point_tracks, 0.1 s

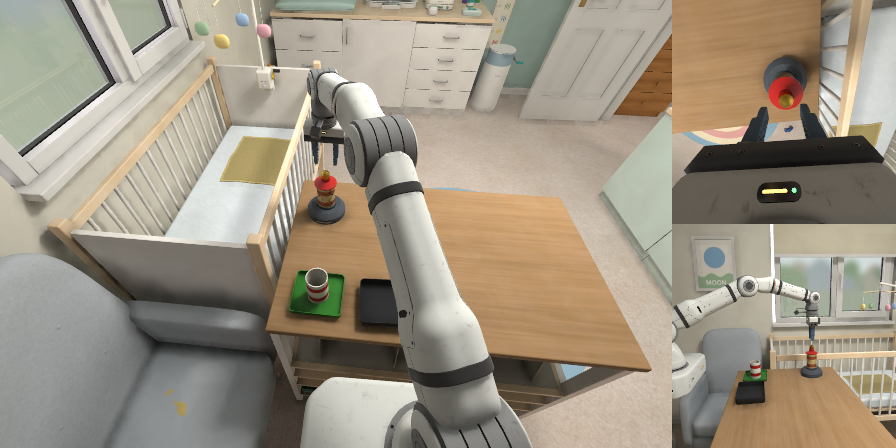R -30 -190 918, 0 66 75, -99 -10 9, 46. Base. Head 4 49. Camera 787, 0 -66 -75
0: (323.8, 122.2, 0.828)
1: (335.8, 159.7, 0.915)
2: (314.0, 157.9, 0.921)
base: (0.000, 0.000, 0.000)
head: (0.078, 0.850)

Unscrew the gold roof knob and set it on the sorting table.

0: (323.8, 123.3, 0.831)
1: (335.8, 160.6, 0.918)
2: (314.0, 158.7, 0.924)
